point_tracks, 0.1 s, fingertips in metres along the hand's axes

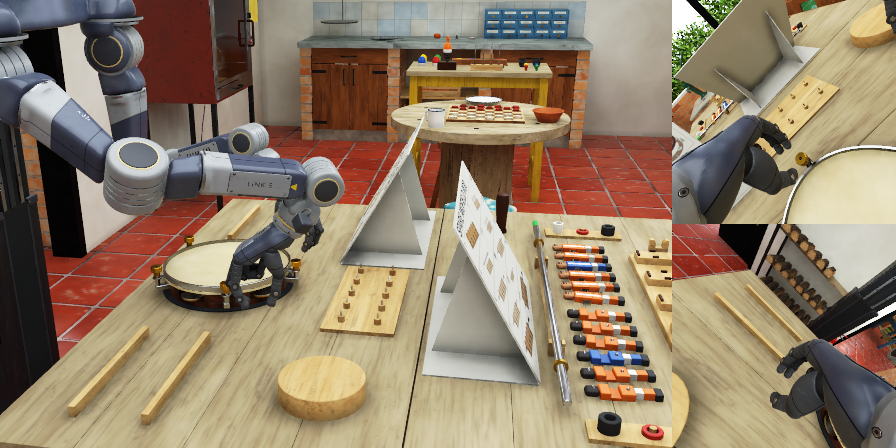R -136 131 1299, 1 94 33, -100 1 1, 29, tips 16 25 125, 23 69 125, 6 69 125, -10 40 66, -21 39 60. L -82 40 1565, 1 95 33, -92 -13 38, 30, tips 15 -24 125, 23 -69 126, 6 -69 125, -10 -40 66, -21 -39 59. Base. Camera 654, -1 -94 -33
0: (253.7, 233.4, 1.260)
1: (271.2, 298.1, 1.299)
2: (243.0, 298.3, 1.299)
3 thumb: (0.016, 0.025, 0.125)
4 index: (0.023, 0.069, 0.125)
5 middle: (0.006, 0.069, 0.125)
6 ring: (-0.010, 0.040, 0.066)
7 little: (-0.021, 0.039, 0.060)
10: (294.3, 187.0, 1.526)
11: (285.1, 240.4, 1.575)
12: (306.3, 243.6, 1.556)
13 thumb: (0.015, -0.024, 0.125)
14 index: (0.023, -0.069, 0.126)
15 middle: (0.006, -0.069, 0.125)
16 ring: (-0.010, -0.040, 0.066)
17 little: (-0.021, -0.039, 0.059)
base: (0.000, 0.000, 0.000)

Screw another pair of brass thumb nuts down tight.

0: (254.1, 233.2, 1.262)
1: (271.5, 297.5, 1.302)
2: (243.1, 298.5, 1.300)
3 thumb: (0.015, 0.025, 0.125)
7 little: (-0.021, 0.039, 0.059)
10: (294.3, 186.8, 1.526)
11: (283.8, 241.8, 1.566)
12: (307.6, 241.9, 1.564)
13 thumb: (0.015, -0.025, 0.125)
14 index: (0.024, -0.069, 0.125)
